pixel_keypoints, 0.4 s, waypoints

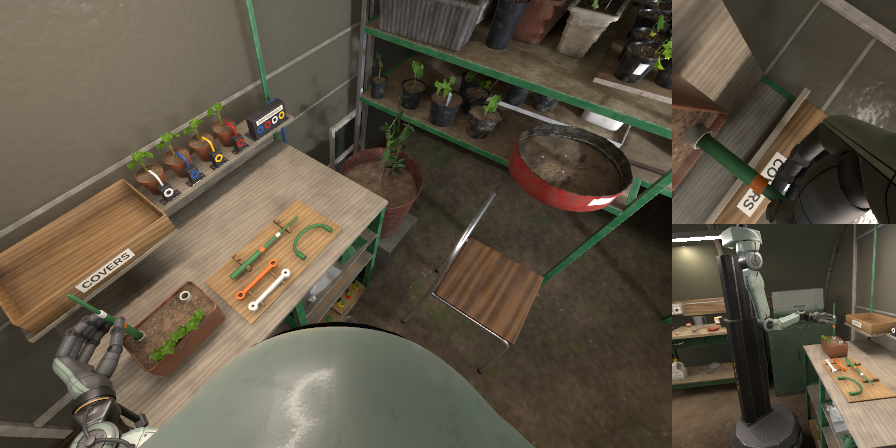R -508 227 711, 5 -75 66, -99 3 12, 7, tips 21 43 149, 27 71 150, 5 69 150, -16 67 145. Base. Camera 929, 0 -58 -81

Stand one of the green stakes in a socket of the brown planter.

R253736529286653526278653525t499518494i500490497m500496498r501498499 B500500500
